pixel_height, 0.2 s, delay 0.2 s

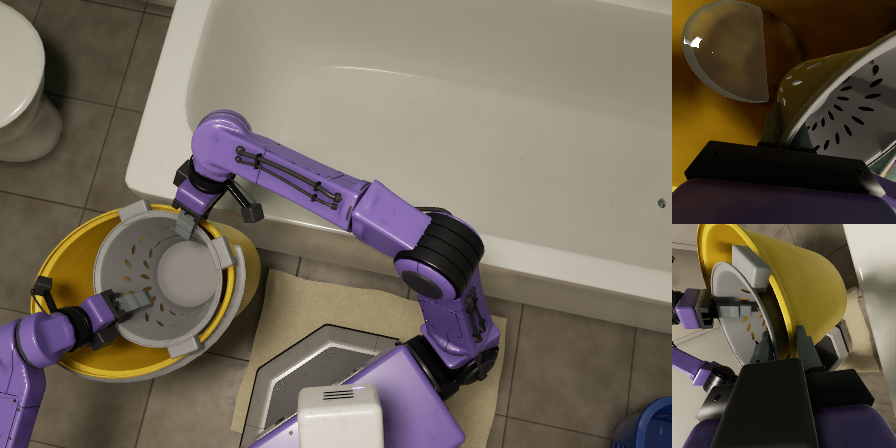R -221 1015 225, -36 86 -36, 42 50 76, 35. L -328 1102 101, 48 80 36, 67 -60 44, 11. Camera 1715, 1 98 21, 100 -1 0

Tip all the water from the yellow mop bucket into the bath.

R189200760496504508465 L120285693497504508489
